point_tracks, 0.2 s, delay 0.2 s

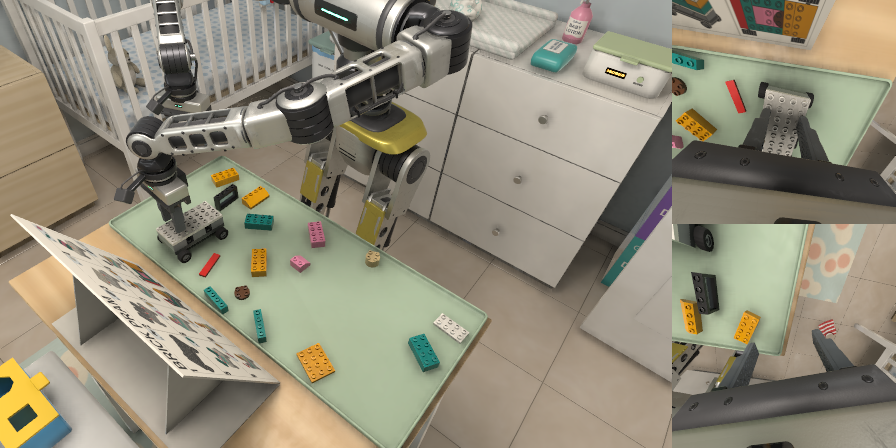R -357 -210 1135, -5 70 71, -96 -22 15, 76. L -343 -7 969, -4 70 71, -72 -51 46, 38. Base. Camera 787, 4 -70 -71
0: (181.5, 94.3, 1.050)
1: (208.6, 141.7, 1.128)
2: (173.2, 134.4, 1.142)
10: (159.3, 175.5, 0.884)
11: (164.9, 212.8, 0.983)
12: (180.2, 226.7, 0.956)
base: (0.000, 0.000, 0.000)

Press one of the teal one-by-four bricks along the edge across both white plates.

0: (181.6, 94.6, 1.051)
1: (208.7, 141.9, 1.129)
2: (173.4, 134.7, 1.143)
10: (161.1, 175.6, 0.876)
11: (167.7, 214.9, 0.971)
12: (180.8, 225.5, 0.951)
